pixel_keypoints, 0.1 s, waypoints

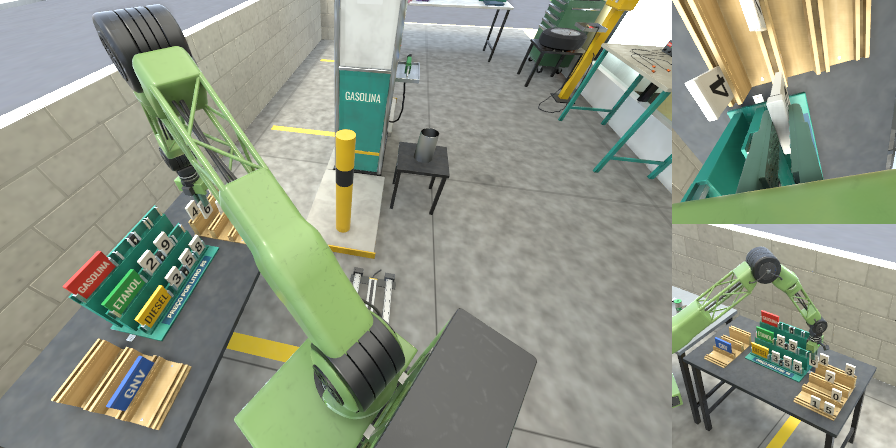R -539 -76 1097, 0 66 75, 98 17 -14, 12. Base. Camera 966, 0 -66 -75

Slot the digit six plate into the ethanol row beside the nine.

R348438482358472483363473484 B500500500
